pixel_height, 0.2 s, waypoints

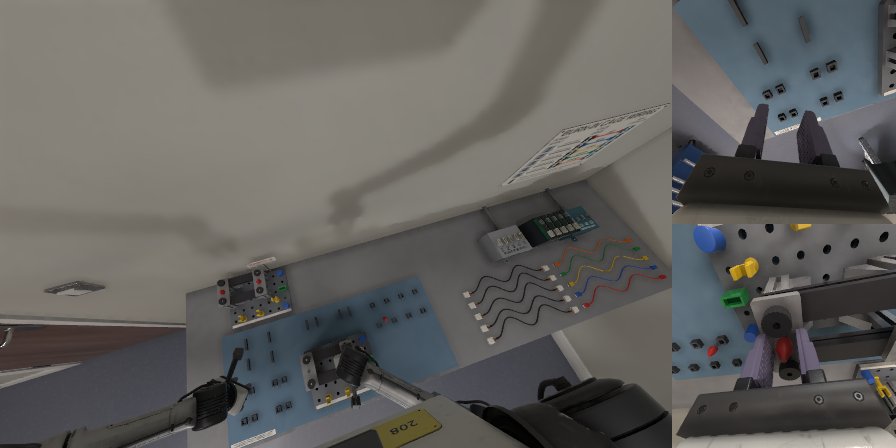R 45 874 -82, 1 100 1, -96 1 -29, 28. L -293 826 -157, 0 100 0, 94 0 -33, 36. Base. Camera 1011, 0 90 43, 100 0 0

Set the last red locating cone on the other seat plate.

R348357139500500500500 L238387185 B500500500
